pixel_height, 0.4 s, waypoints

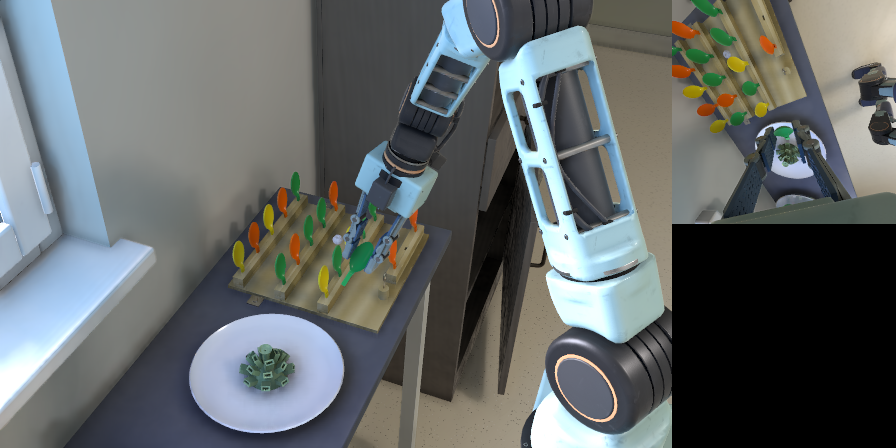R 39 801 932, -29 95 4, 81 27 -53, 30. Base. Camera 968, 0 62 78, 100 0 0

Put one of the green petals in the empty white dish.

R349272167482549504499
